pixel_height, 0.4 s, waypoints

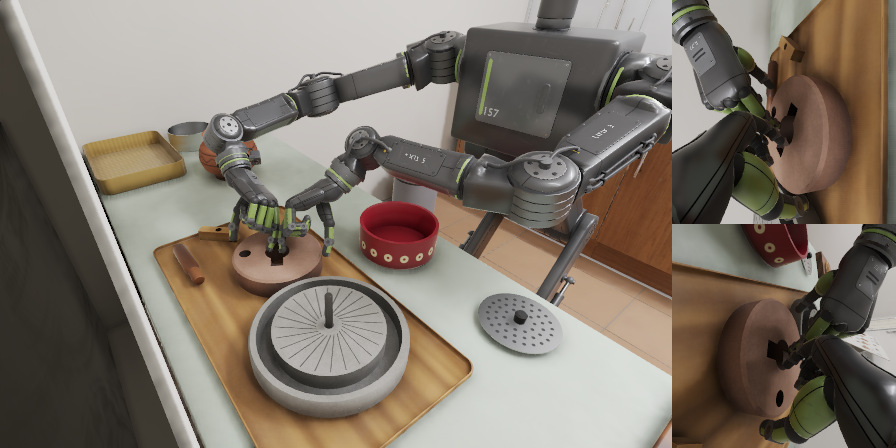R -171 442 612, -21 84 -49, 91 -1 -41, 48, tips 15 4 124, 15 89 126, 6 44 74, -10 40 66, -21 39 60. L -65 441 582, -9 84 -53, 99 1 -14, 47, tips 15 -4 124, 15 -89 126, 6 -44 74, -10 -40 67, -22 -39 60. Base. Camera 503, 0 55 83, 100 1 0

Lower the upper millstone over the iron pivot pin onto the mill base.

R254251029500500499500t500500500i500499500m500500500r500500500l500500500 L303260030500500500499i500500500m500500499l500500499
